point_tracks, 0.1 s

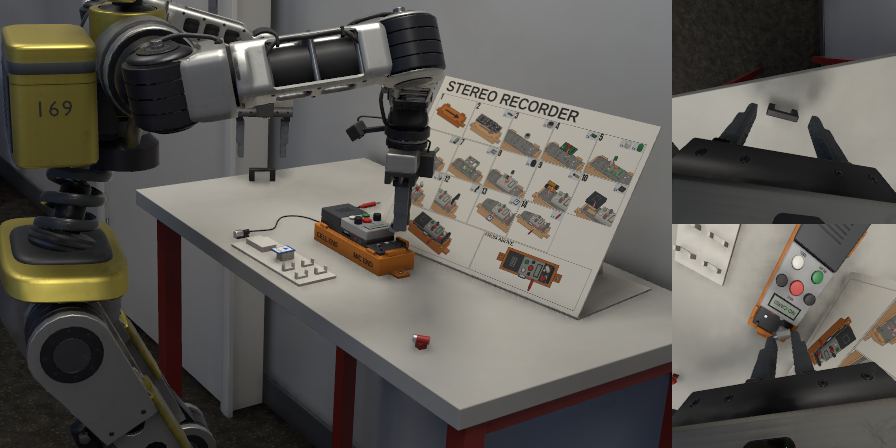R 103 -6 1662, -4 94 33, 20 -31 93, 21. L -146 -145 2084, -5 94 33, 98 -1 18, 72. Base. Camera 615, 4 -94 -33
0: (405.4, 145.2, 1.623)
1: (398.7, 223.2, 1.643)
2: (402.4, 215.2, 1.681)
10: (262.5, 89.6, 2.045)
11: (284.0, 149.7, 2.092)
12: (237.6, 149.6, 2.076)
base: (0.000, 0.000, 0.000)

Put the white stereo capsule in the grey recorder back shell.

0: (406.0, 146.5, 1.624)
1: (399.7, 223.5, 1.648)
2: (402.6, 217.2, 1.678)
10: (262.6, 89.6, 2.045)
11: (284.1, 149.7, 2.092)
12: (237.6, 149.6, 2.076)
